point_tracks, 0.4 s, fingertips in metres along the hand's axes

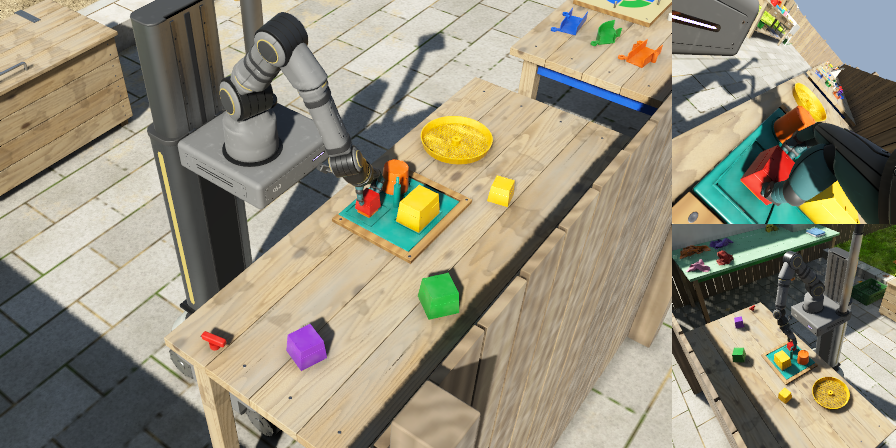R 79 -69 1917, 1 72 70, 62 -55 56, 37, tips 13 15 104, 18 64 105, 4 65 105. Base. Camera 1335, -2 -72 -69
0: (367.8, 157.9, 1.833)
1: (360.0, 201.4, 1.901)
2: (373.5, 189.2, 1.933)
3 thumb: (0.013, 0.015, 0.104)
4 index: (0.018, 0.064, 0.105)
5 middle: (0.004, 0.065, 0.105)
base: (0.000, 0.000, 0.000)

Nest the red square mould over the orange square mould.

0: (367.5, 162.4, 1.842)
1: (358.9, 206.4, 1.908)
2: (374.1, 192.6, 1.944)
3 thumb: (0.012, 0.011, 0.105)
4 index: (0.018, 0.069, 0.105)
5 middle: (0.004, 0.069, 0.105)
